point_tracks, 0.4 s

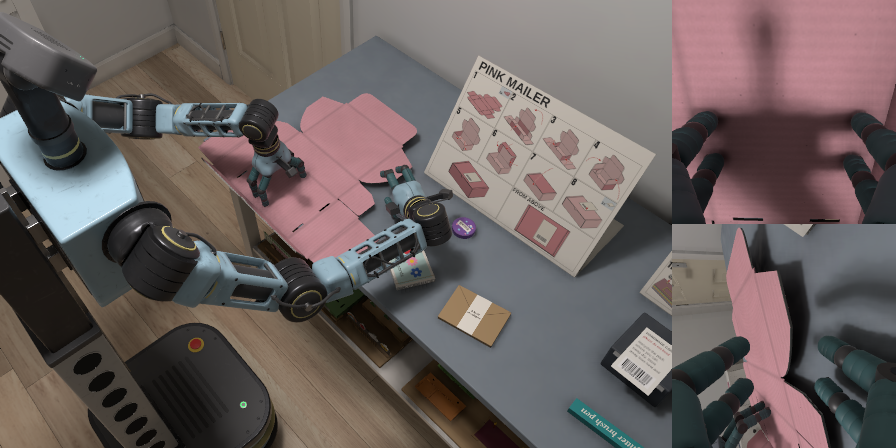R 132 -86 1476, -27 -39 88, 18 87 45, 49, tips 19 -33 131, 19 33 131, -19 33 131, -19 -33 131. L -134 -97 1534, 12 54 83, -75 60 -28, 98, tips 19 57 131, 19 -57 131, -19 -57 131, -19 57 131. Base. Camera 1981, -4 -60 -80
0: (412.6, 204.5, 1.371)
1: (390.8, 171.2, 1.461)
2: (395.1, 198.6, 1.492)
3: (0.019, -0.033, 0.131)
4: (0.019, 0.033, 0.131)
5: (-0.019, 0.033, 0.131)
6: (-0.019, -0.033, 0.131)
10: (267.8, 150.0, 1.434)
11: (258.8, 196.9, 1.518)
12: (297.4, 167.8, 1.551)
13: (0.019, 0.057, 0.131)
14: (0.019, -0.057, 0.131)
15: (-0.019, -0.057, 0.131)
16: (-0.019, 0.057, 0.131)
base: (0.000, 0.000, 0.000)

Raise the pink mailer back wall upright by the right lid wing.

0: (412.7, 204.5, 1.371)
1: (390.9, 171.2, 1.461)
2: (395.3, 198.6, 1.492)
10: (263.0, 153.7, 1.431)
11: (259.0, 198.5, 1.522)
12: (296.4, 166.6, 1.545)
15: (-0.019, -0.058, 0.131)
16: (-0.019, 0.057, 0.132)
